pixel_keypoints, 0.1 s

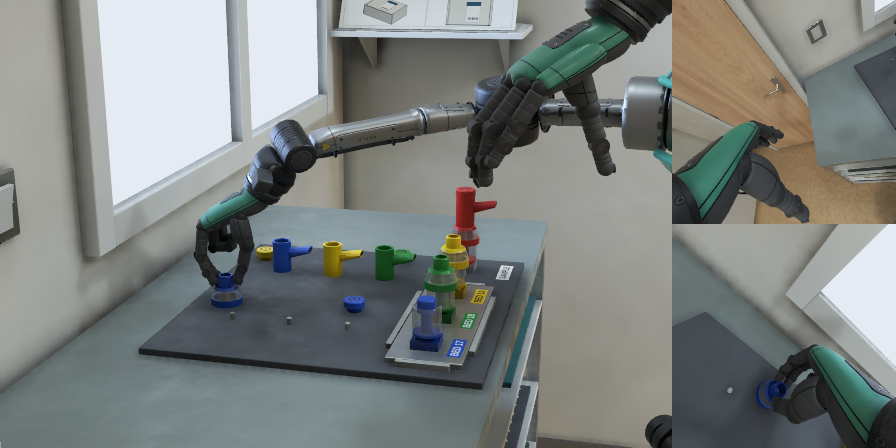R -163 75 1543, 1 96 29, -98 -5 20, 17, tips 15 29 125, 24 62 125, 6 59 126, -10 41 66, -22 39 60. L 187 -53 948, 2 96 28, 99 -5 10, 96, tips 15 12 123, 21 -106 124, 4 -106 125, -13 -107 122, -28 -104 102. Base. Camera 553, -2 -96 -28

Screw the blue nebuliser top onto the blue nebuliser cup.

R385449498395567499382566497t501516495i499494498m500495497r500500497l501500497 L708213500 B500500500
